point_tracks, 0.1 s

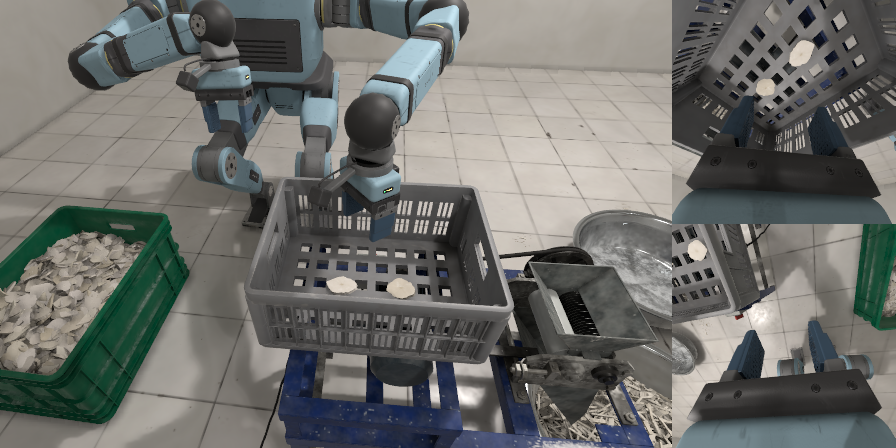R -208 -196 726, 4 88 48, -99 -3 12, 56. L 52 -9 624, 1 77 64, -52 -54 66, 68. Camera 1195, -1 -73 -68
0: (217.8, 57.0, 0.668)
1: (247.9, 123.4, 0.721)
2: (211.0, 123.7, 0.731)
10: (369.2, 154.8, 0.547)
11: (351.2, 204.4, 0.653)
12: (381.3, 232.3, 0.595)

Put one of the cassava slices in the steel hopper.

0: (210.9, 49.4, 0.683)
1: (239.3, 115.8, 0.736)
2: (203.0, 115.0, 0.744)
10: (356.6, 171.1, 0.567)
11: (344.5, 214.8, 0.676)
12: (365.6, 245.8, 0.613)
